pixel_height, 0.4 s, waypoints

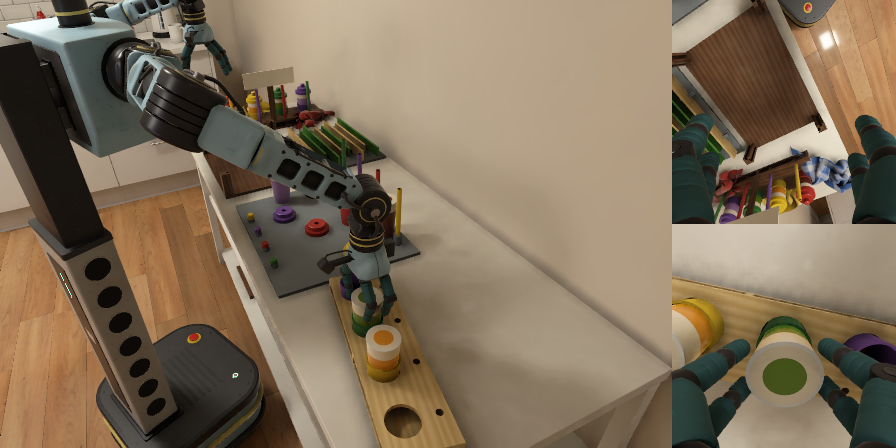R 32 600 641, 0 100 0, -42 0 91, 54, tips 18 -35 131, 19 35 131, -19 35 131, -19 -35 131. L -409 360 1415, 0 100 5, -100 0 8, 112, tips 19 66 131, 19 -66 131, -19 -66 131, -19 66 131. Base. Camera 707, -3 55 83, 100 5 0

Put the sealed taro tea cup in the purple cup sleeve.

R365280149500500500504t500498500i500502500m500502500r500497500 L205068347 B500500500
